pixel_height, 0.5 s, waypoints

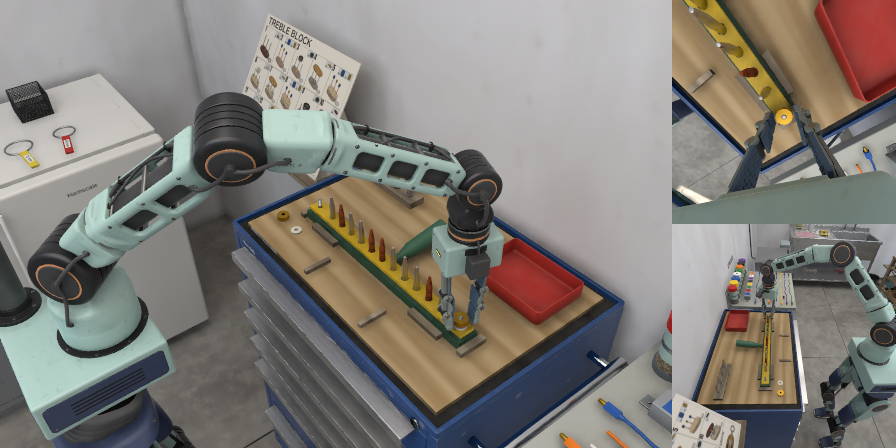R 166 831 775, 0 100 1, 97 0 26, 34. Base. Camera 905, -4 63 78, 100 6 0

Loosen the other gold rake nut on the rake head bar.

R460313074501636501500 B500500500
